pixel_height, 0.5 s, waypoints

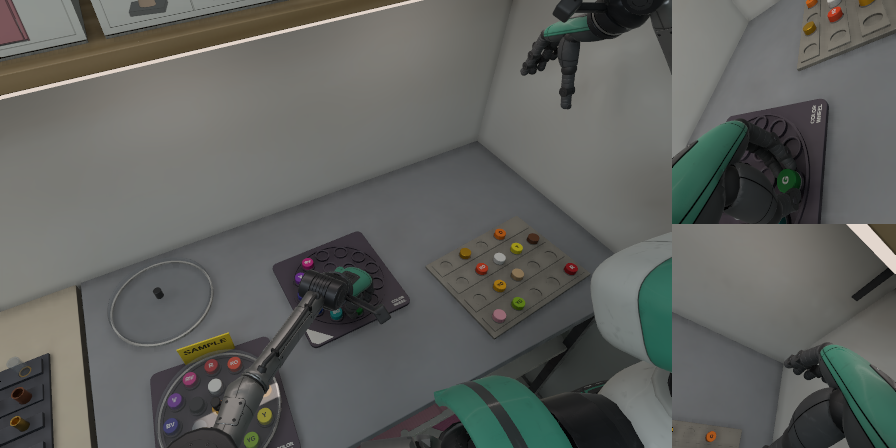R 354 397 688, 0 100 0, -24 0 97, 96, tips 15 -12 123, 21 106 124, 4 106 125, -13 107 122, -28 104 102. L 22 793 492, -1 100 1, -48 0 -88, 18, tips 15 -31 124, 24 -63 125, 5 -64 124, -10 -42 56, -22 -42 51. Base. Camera 821, -2 73 68, 100 3 0

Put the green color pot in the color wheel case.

R545083424 L356307026500500500505t500503500i500497500m500497500r500501500l500500500 B500500500
